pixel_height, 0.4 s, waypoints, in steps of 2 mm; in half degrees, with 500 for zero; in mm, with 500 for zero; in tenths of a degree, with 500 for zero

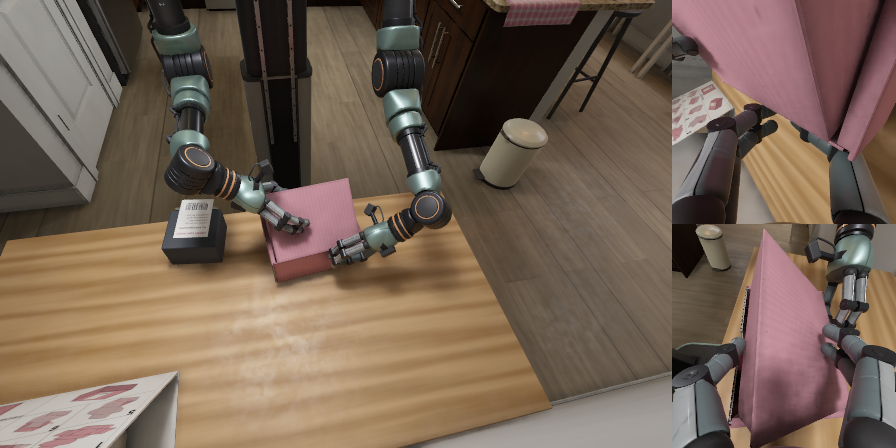R -55 587 459, 78 61 13, 29 -18 -94, 84, tips 0 -51 145, 12 50 147, -12 50 146. L 49 658 373, -76 64 -16, 59 76 26, 12, tips 0 15 145, 12 -14 147, -12 -14 147. Base. Camera 1506, 5 81 59, 100 -6 0

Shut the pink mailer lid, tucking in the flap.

R294210456492500497498t500501501i500500500m500500500 L338259424500500500499t500500500i500500500m500501500 B500500500
